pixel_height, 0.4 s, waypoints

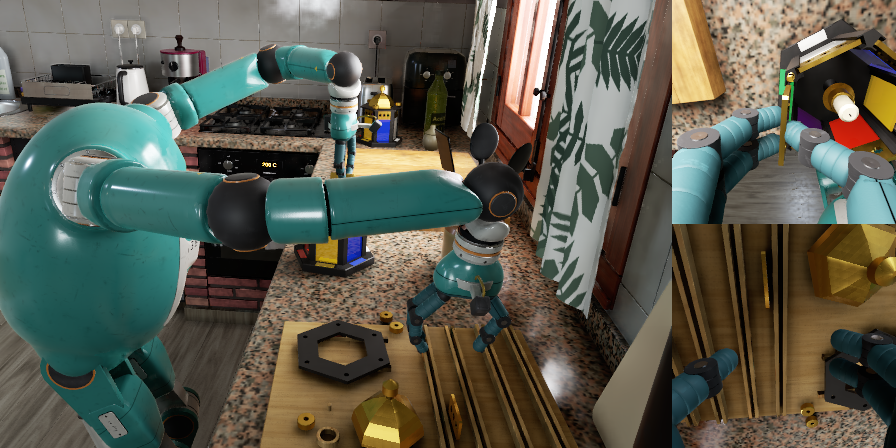R 175 454 644, -9 99 9, -100 -9 -3, 66, tips 0 -42 142, 12 41 143, -12 41 143. L 27 390 1198, 2 100 8, -23 9 -97, 0, tips 0 8 144, 12 -8 146, -12 -8 146. Base. Camera 580, 1 40 92, 100 -3 0

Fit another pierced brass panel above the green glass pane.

R463361121490500499499t500500500i500500500m500500500 L342172190500500500500t500482490i500515493m500515493 B500500500
